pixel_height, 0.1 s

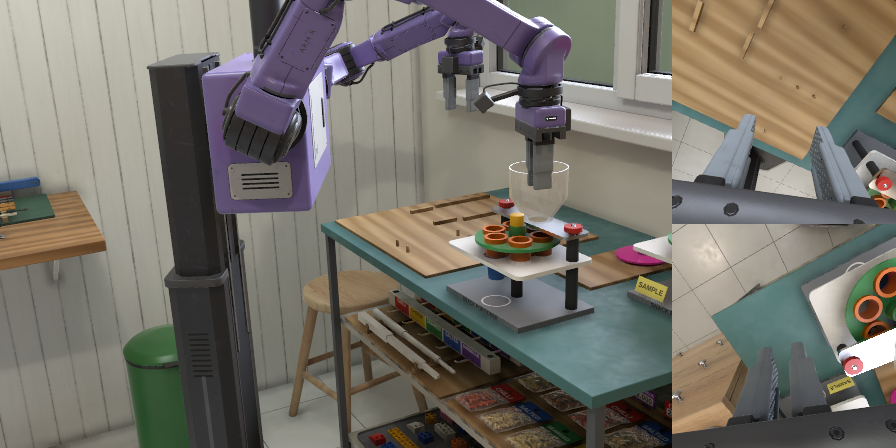R 306 343 1270, 1 100 0, -13 0 99, 16. L 266 313 1854, 0 100 0, 67 0 -74, 51. Base. Camera 634, -2 30 95, 100 7 0

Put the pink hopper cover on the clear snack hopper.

R531192288499510501500 L460104321500500500500 B500500500
